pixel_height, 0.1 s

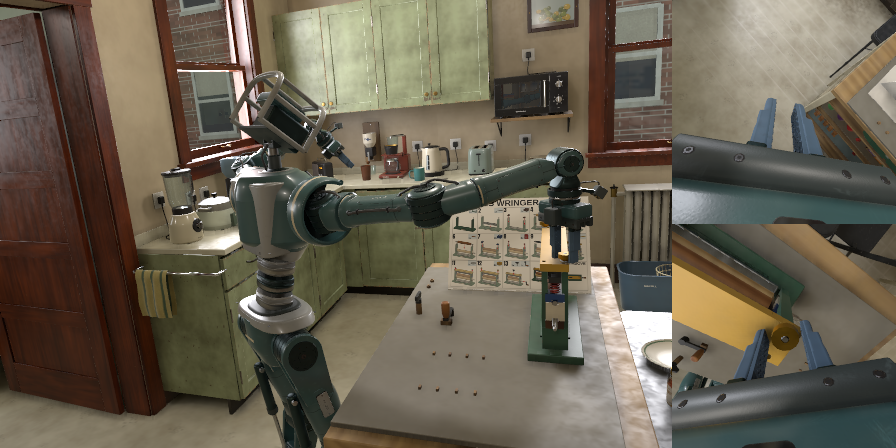R 475 395 1154, 0 100 0, 39 0 -92, 38. L 27 269 2134, 62 76 20, 30 0 -95, 20. Base. Camera 655, -2 23 97, 100 10 0

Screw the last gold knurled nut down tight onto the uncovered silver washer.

R564254260500441500500 B500500500
